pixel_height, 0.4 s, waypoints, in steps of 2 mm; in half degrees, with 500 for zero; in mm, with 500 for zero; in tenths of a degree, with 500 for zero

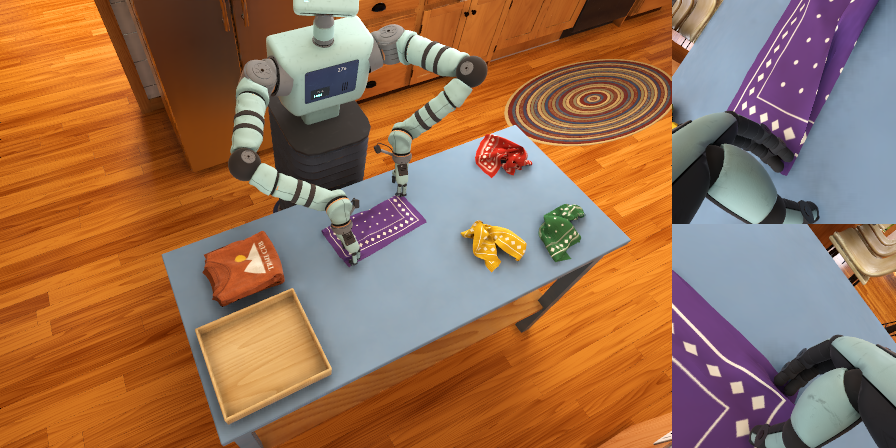R 78 1241 739, -8 99 14, 50 16 -85, 40, tips 12 14 105, 18 66 106, 4 66 105. L 251 1240 1015, -5 98 19, -26 -20 94, 39, tips 12 -13 104, 18 -65 105, 3 -65 105. Base. Camera 2098, 2 82 57, 100 -3 0

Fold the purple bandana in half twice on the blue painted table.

R347252430501501501501t500500500i500503500m500499500 L395187427501501500503t500500500i500497501m500497501 B500499500
